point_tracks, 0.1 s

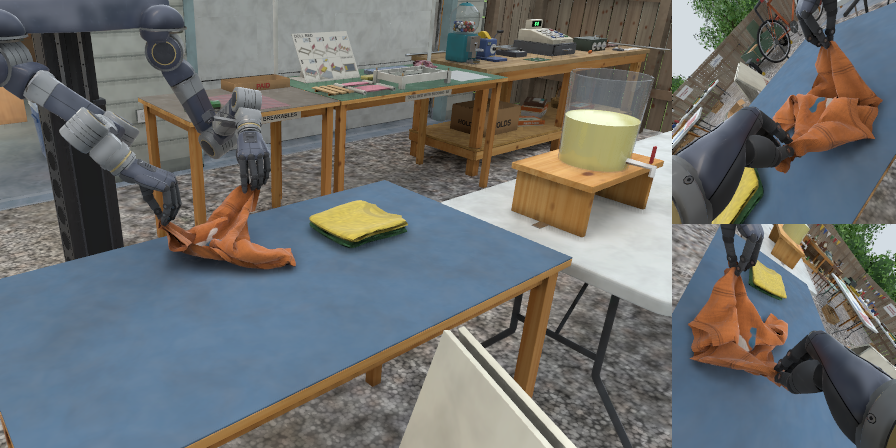R -367 -17 1244, 7 91 42, 98 -15 16, 0, tips 15 41 125, 22 52 126, 3 49 125, -12 47 122, -28 49 109. L -224 -95 1464, 1 97 24, -22 -23 95, 0, tips 17 -43 125, 22 -56 127, 2 -47 123, -13 -47 121, -27 -49 109. Base. Camera 639, 3 -91 -41
0: (152.8, 162.1, 1.194)
1: (159.2, 215.9, 1.242)
2: (168.7, 214.5, 1.245)
3: (0.015, 0.041, 0.125)
4: (0.022, 0.052, 0.126)
5: (0.003, 0.049, 0.125)
6: (-0.012, 0.047, 0.122)
7: (-0.028, 0.049, 0.109)
10: (244.3, 137.5, 1.436)
11: (246.1, 184.6, 1.474)
12: (246.7, 186.0, 1.455)
13: (0.017, -0.043, 0.125)
14: (0.022, -0.056, 0.127)
15: (0.002, -0.047, 0.123)
16: (-0.013, -0.047, 0.121)
17: (-0.027, -0.049, 0.109)
base: (0.000, 0.000, 0.000)

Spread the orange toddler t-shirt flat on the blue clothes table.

0: (142.6, 154.8, 1.184)
1: (151.3, 209.2, 1.233)
2: (160.8, 207.9, 1.235)
3: (0.021, 0.084, 0.099)
4: (0.018, 0.024, 0.112)
5: (0.005, 0.038, 0.119)
6: (-0.012, 0.048, 0.122)
10: (248.1, 127.9, 1.429)
11: (249.7, 175.9, 1.462)
12: (250.0, 176.8, 1.443)
13: (0.022, -0.086, 0.098)
14: (0.019, -0.028, 0.113)
15: (0.005, -0.040, 0.119)
